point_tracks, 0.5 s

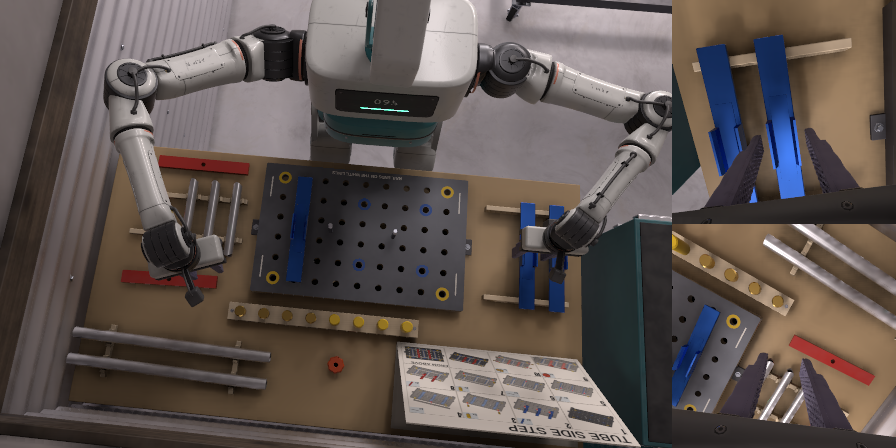R -269 95 1105, 1 24 97, -97 25 -5, 43. L 459 71 1264, 1 24 97, -100 -9 3, 56. Base. Camera 2110, -1 -24 -97
0: (189.1, 258.9, 0.988)
1: (220.0, 265.1, 1.106)
2: (190.0, 273.0, 1.103)
10: (548.2, 242.6, 1.147)
11: (512.8, 251.4, 1.265)
12: (545.0, 254.4, 1.263)
base: (0.000, 0.000, 0.000)

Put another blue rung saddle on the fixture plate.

0: (189.1, 258.8, 0.988)
1: (220.0, 265.0, 1.106)
2: (190.0, 272.9, 1.103)
10: (547.4, 242.8, 1.151)
11: (518.6, 252.2, 1.269)
12: (538.0, 254.0, 1.267)
